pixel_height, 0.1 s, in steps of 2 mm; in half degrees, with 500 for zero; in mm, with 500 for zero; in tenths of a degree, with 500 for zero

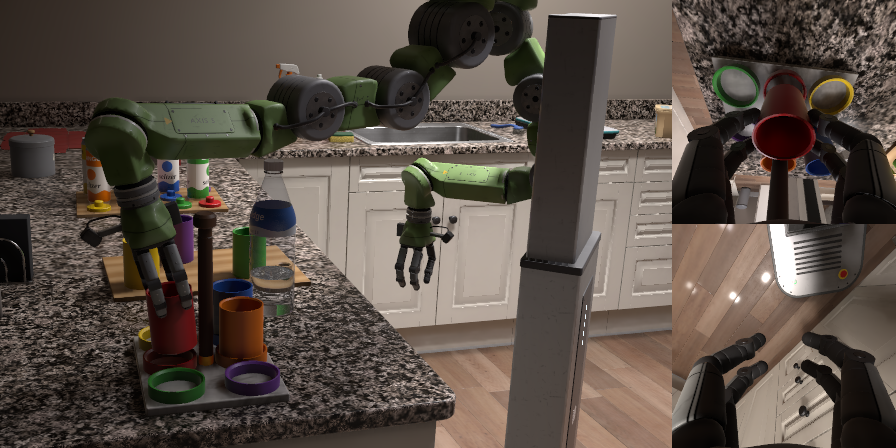R 212 662 1944, 0 100 0, -51 0 -86, 40, tips 18 -28 147, 18 28 146, -18 28 146, -18 -28 146. L -231 437 1174, 23 97 9, -37 0 93, 50, tips 19 33 146, 18 -33 146, -18 -34 146, -18 34 146. Base. Camera 1471, 1 26 96, 100 -3 0

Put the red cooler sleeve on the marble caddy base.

R414279405500500500501t500500500i500500500m500500500r500500500 L167297516500500501486t499490498i501515497m501514498r501484496 B500500500
